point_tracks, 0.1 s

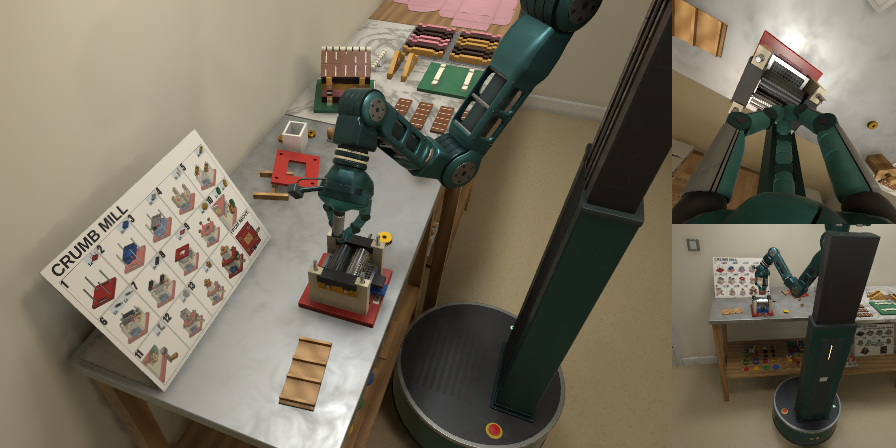R 13 16 959, -5 70 71, 29 -67 68, 0, tips 0 -8 153, 7 4 154, -6 4 154. Base. Camera 1700, 0 -72 -69
0: (345.9, 183.8, 0.874)
1: (340.5, 235.2, 0.952)
2: (343.4, 228.0, 0.966)
3: (0.000, -0.008, 0.153)
4: (0.007, 0.004, 0.154)
5: (-0.006, 0.004, 0.154)
base: (0.000, 0.000, 0.000)

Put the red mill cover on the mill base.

0: (341.4, 178.9, 0.884)
1: (331.3, 227.0, 0.967)
2: (333.4, 219.5, 0.981)
3: (0.000, -0.004, 0.151)
4: (0.000, 0.000, 0.150)
5: (0.000, 0.000, 0.150)
